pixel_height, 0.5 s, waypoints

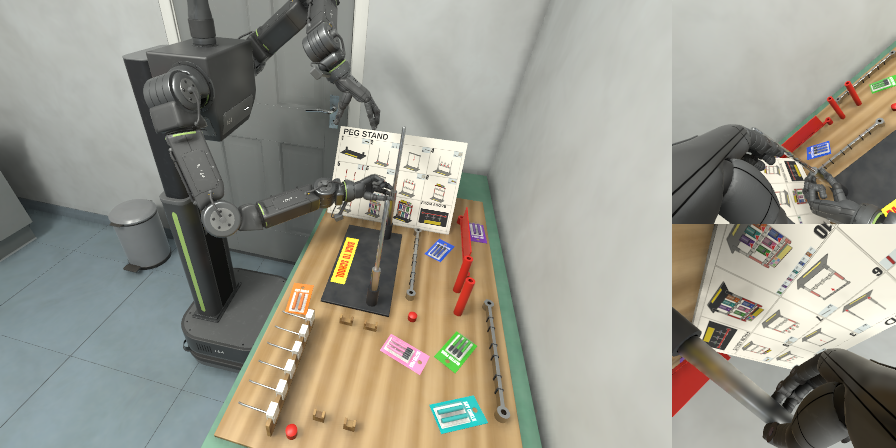R 185 534 849, 91 1 -41, 41 -2 91, 15, tips 12 26 105, 20 53 105, 5 54 105, -8 36 47, -18 35 43. L 63 320 856, 0 100 0, -98 0 21, 81, tips 13 10 103, 18 -89 104, 3 -90 105, -11 -90 102, -24 -88 86. Base. Camera 706, 2 60 80, 100 -4 0

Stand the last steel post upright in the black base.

R390198161500500500486t501519493i498489496m500492497r500500500l500500500 L354122386500500500500
